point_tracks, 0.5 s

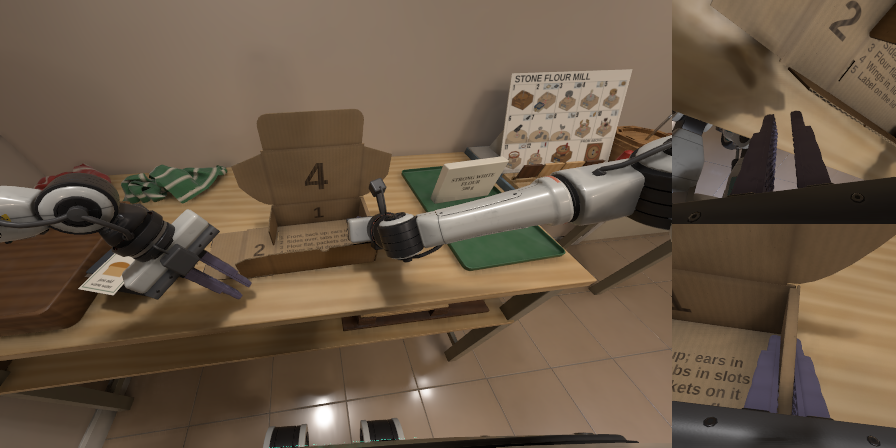R 74 -8 614, -11 -11 99, 99 -11 10, 9. L -193 125 447, 42 58 70, 55 -77 32, 16. Base. Head -3 46. Camera 459, 0 -69 -72
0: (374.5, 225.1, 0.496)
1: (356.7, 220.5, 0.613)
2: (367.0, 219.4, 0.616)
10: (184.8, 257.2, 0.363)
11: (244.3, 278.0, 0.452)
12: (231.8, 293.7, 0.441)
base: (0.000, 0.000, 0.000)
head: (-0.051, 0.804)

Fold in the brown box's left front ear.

0: (374.4, 225.5, 0.496)
1: (358.2, 220.4, 0.614)
2: (365.3, 219.6, 0.616)
10: (194.6, 244.8, 0.389)
11: (246.4, 270.0, 0.476)
12: (239.9, 278.1, 0.470)
